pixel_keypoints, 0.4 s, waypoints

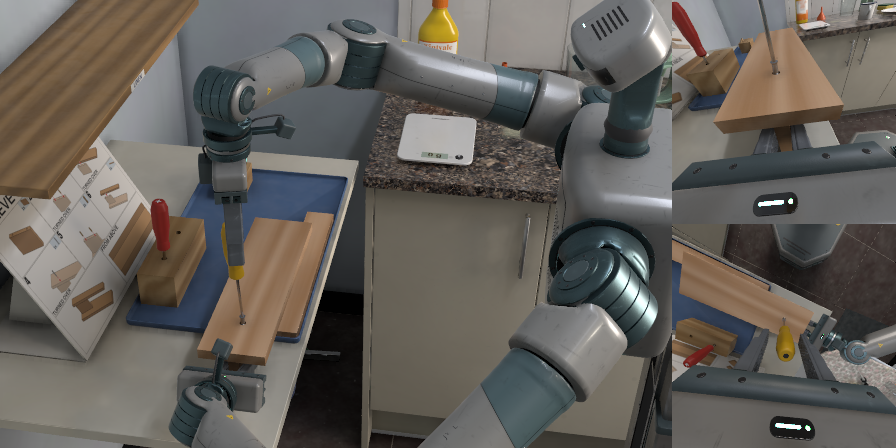R -154 32 1496, 0 82 57, 10 57 -82, 56. L -153 229 1627, 16 -17 97, 98 9 -15, 18. Base. Camera 1136, 0 -83 -56

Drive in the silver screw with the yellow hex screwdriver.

R395432500392511499407550502 L389736500414703502403702500 B500500500
